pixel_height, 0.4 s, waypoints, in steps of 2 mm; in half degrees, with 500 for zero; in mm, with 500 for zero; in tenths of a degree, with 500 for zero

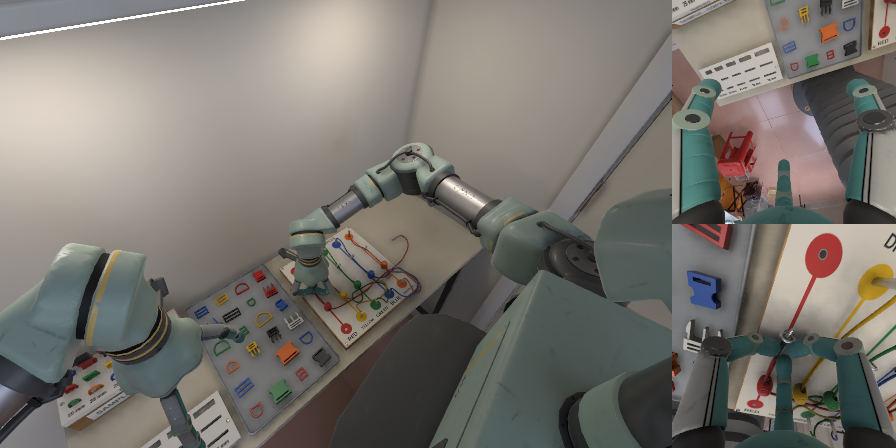R -66 754 454, 0 100 0, 86 0 51, 9, tips 0 -14 132, 10 7 132, -11 6 132. L -207 467 135, 0 100 0, 62 0 78, 142, tips 0 82 147, 71 -41 147, -71 -41 147. Base. Camera 1537, 0 73 69, 100 1 0

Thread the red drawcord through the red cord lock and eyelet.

R316290392500491501507t500499501i506502501m498501501 L191380535500500500500 B500500500
